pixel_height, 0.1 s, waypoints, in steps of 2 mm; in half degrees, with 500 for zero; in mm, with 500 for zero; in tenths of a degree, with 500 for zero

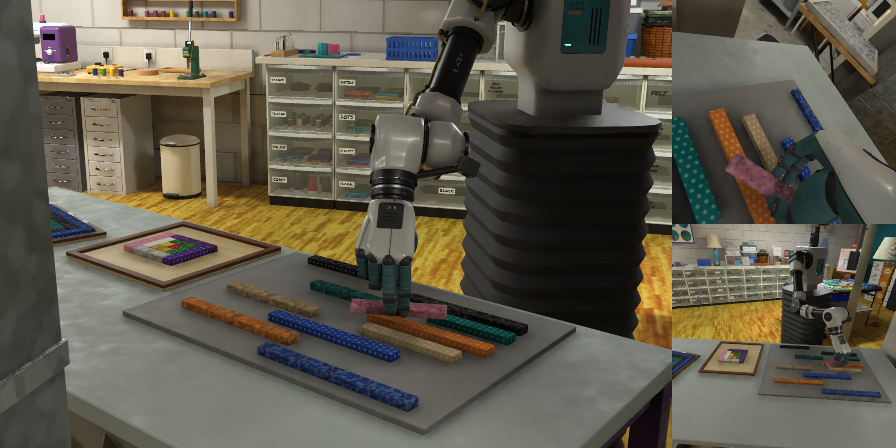R 86 418 1096, 2 99 13, -16 13 -98, 18, tips 15 30 124, 24 63 126, 7 64 125, -10 42 58, -22 41 52. Base. Camera 1316, 0 27 96, 100 0 0

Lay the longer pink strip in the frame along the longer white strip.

R394301448500500500485t501508498i500497499m500498499r500499501l500500500 B493463438
